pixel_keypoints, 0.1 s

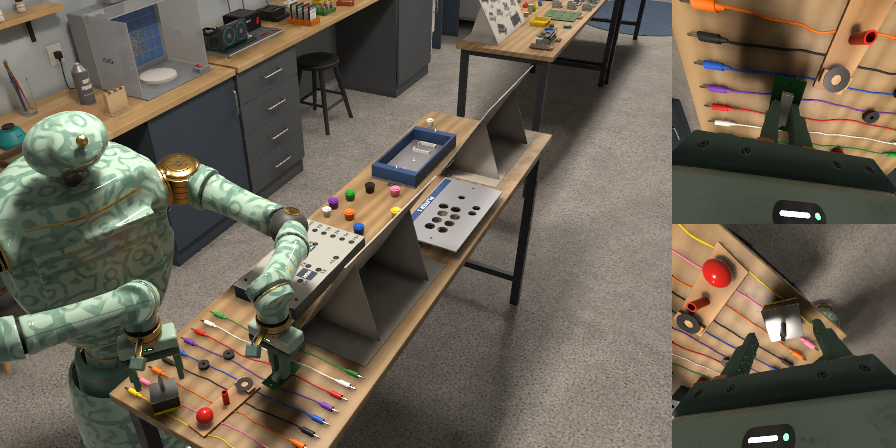R -364 318 1274, 5 82 57, -94 23 -25, 76. L -116 305 1295, 5 83 55, -80 -30 52, 13. Base. Camera 1035, -5 -83 -56

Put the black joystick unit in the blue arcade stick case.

R312677510349728509302748510 L438616517441675515447682519 B500500500
